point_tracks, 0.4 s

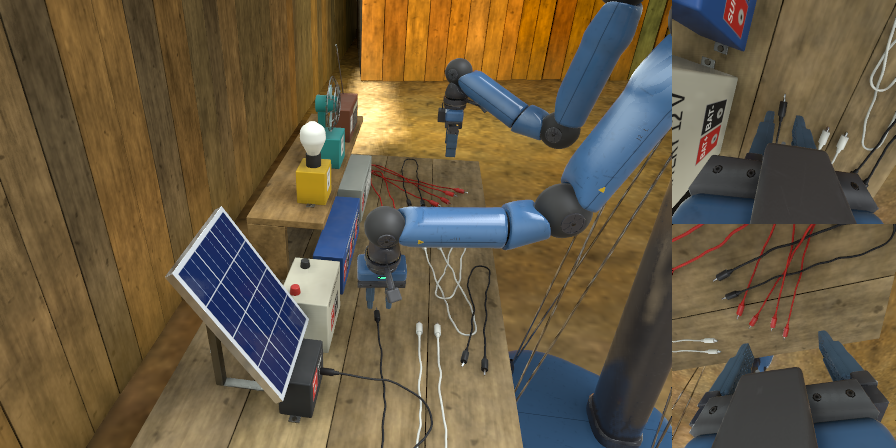R 347 -236 1585, 1 86 51, 17 -51 84, 94. L 92 162 1108, 1 70 71, 100 0 -2, 28. Base. Camera 769, -1 -86 -51
0: (453.7, 106.7, 1.524)
1: (449.6, 152.6, 1.537)
2: (449.1, 138.2, 1.634)
10: (381.1, 262.6, 1.023)
11: (389.5, 299.3, 1.108)
12: (366.8, 299.2, 1.109)
base: (0.000, 0.000, 0.000)

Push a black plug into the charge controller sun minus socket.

0: (453.8, 106.7, 1.524)
1: (449.6, 152.6, 1.537)
2: (449.1, 138.2, 1.634)
10: (379.5, 276.2, 1.046)
11: (388.1, 311.5, 1.130)
12: (365.8, 311.5, 1.131)
